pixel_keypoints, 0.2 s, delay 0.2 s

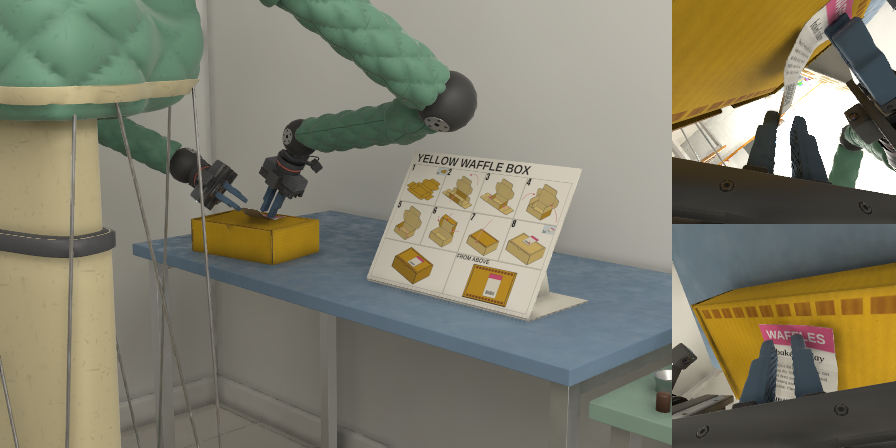R -163 -35 2334, -39 80 46, 70 58 -42, 15. L -230 -52 2276, 69 45 -57, 60 -80 9, 14. Base. Camera 509, -1 -98 -19

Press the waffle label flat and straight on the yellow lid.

R451419500427472501438488500 L369431503404455503395471503 B500500500
